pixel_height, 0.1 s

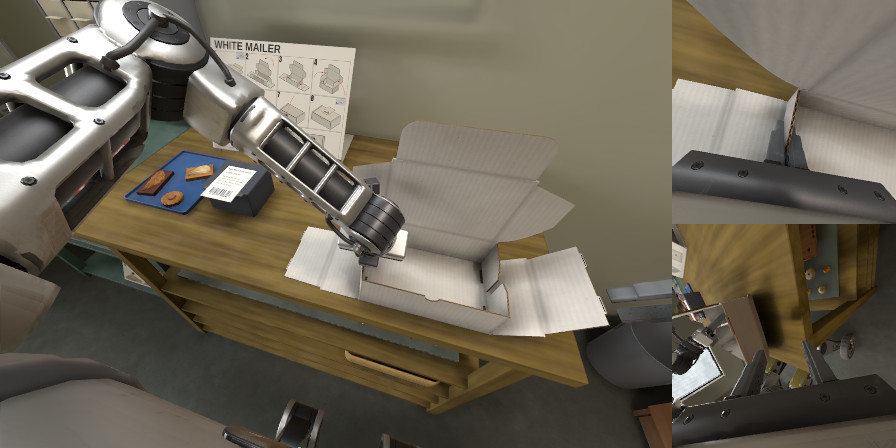R 440 375 171, -68 71 19, 68 70 -20, 50. L 74 430 319, 12 88 46, 97 0 -25, 2. Base. Head 17 48. Camera 454, 0 74 67, 100 0 0

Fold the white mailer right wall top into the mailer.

R589305055504500514500 L370251012501500500498 B500500500
